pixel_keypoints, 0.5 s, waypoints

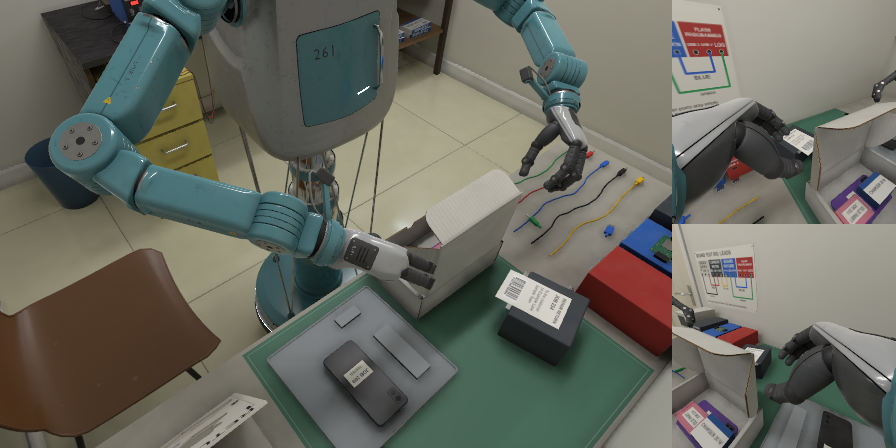R 114 61 680, 56 20 80, 73 34 -60, 44, tips 15 17 124, 21 77 125, 4 77 125. L 377 -89 821, -53 82 23, -46 -50 74, 44, tips 15 -18 125, 21 -77 125, 4 -76 125. Base. Camera 749, 0 -68 -73

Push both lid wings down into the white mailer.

R561553488572558495611571502t500500500i500501500m500500500 L750366473691434489715459474t500500500 B500500500
